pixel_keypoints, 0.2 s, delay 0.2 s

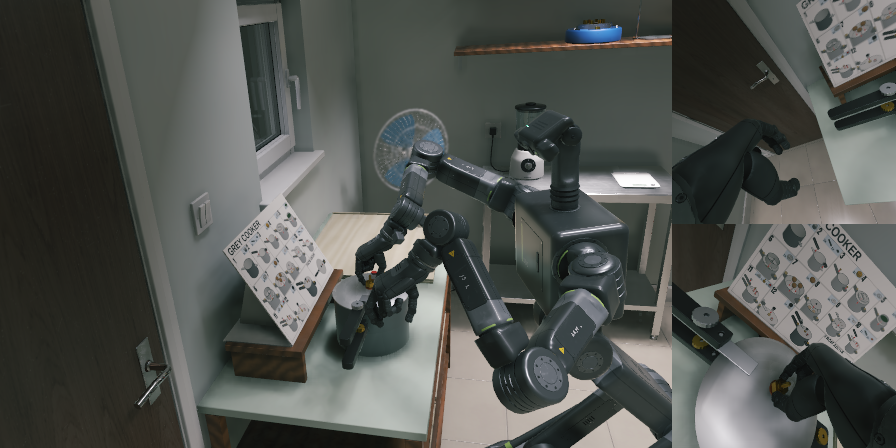R 97 159 1511, 7 92 37, -99 1 17, 7, tips 16 33 124, 16 64 125, 7 45 63, -10 43 56, -22 42 51. L 119 192 1113, 8 92 38, 100 -8 0, 44, tips 15 -17 124, 24 -76 125, 6 -77 126, -10 -41 66, -21 -39 60. Base. Camera 911, -7 -92 -38

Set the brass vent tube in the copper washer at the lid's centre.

R531526499535585496533582504t501525490i504473489m500500500r500500500l501500500 L554560500570636500542640500t500500500i500500500m500501500r500500500l500500500 B500500500
